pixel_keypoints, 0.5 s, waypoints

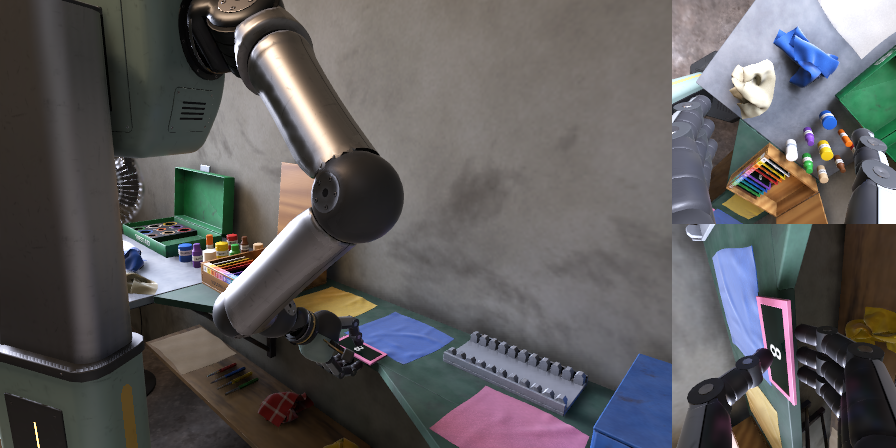R 32 251 853, 58 46 68, -44 87 -21, 21, tips 0 -20 145, 23 19 147, 0 19 147, -23 20 147. L -604 -147 1176, -2 97 23, 8 -23 97, 126, tips 0 76 145, 23 -74 147, 0 -74 147, -23 -74 147. Base. Camera 454, 2 -97 -24

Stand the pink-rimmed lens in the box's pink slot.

R479661500518678498513694502t500511500i500491500m500491500r500491500 L276352500295415500264423500 B500500500
